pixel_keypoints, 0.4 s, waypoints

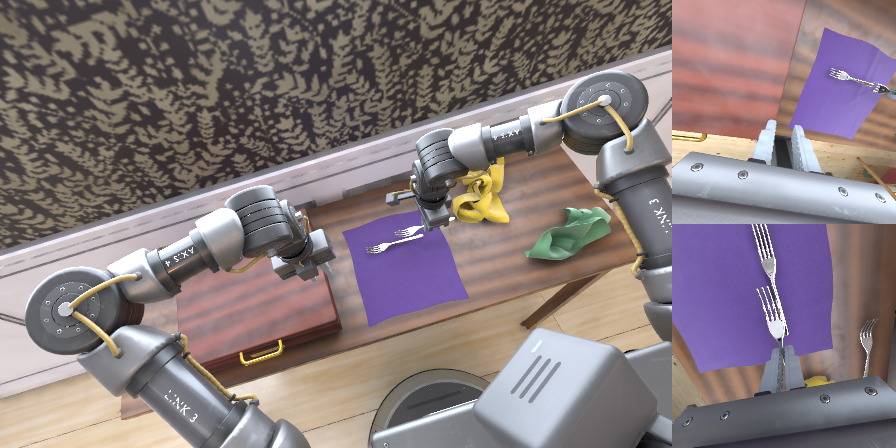R 226 1 906, 15 48 86, -25 -82 51, 5. L -34 102 766, 30 46 83, 91 -40 -11, 23. Base. Camera 883, -15 -49 -86

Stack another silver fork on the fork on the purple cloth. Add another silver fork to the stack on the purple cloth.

R574466510574509511571500507 L431569469467589476453612464
